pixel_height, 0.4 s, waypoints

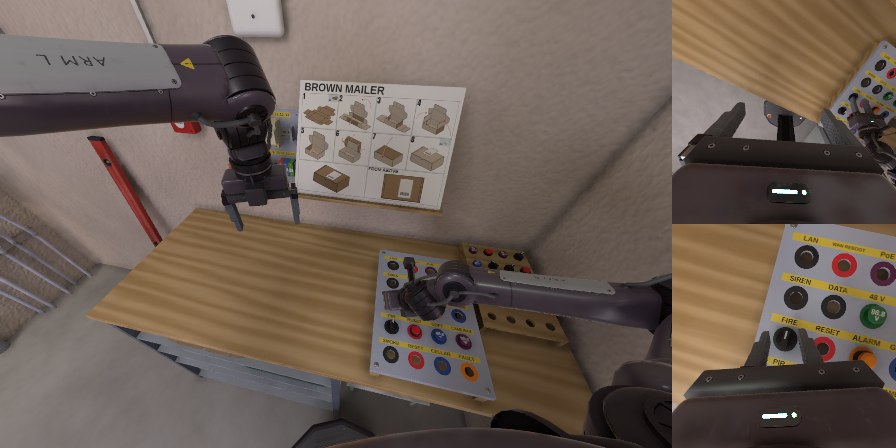R 177 630 336, -7 87 49, 99 0 13, 40. L -147 332 356, 0 100 0, 98 0 18, 110. Base. Camera 732, 0 69 72, 100 0 0

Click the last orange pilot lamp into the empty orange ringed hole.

R409286129502497500500 L267220400500500500500 B500500500
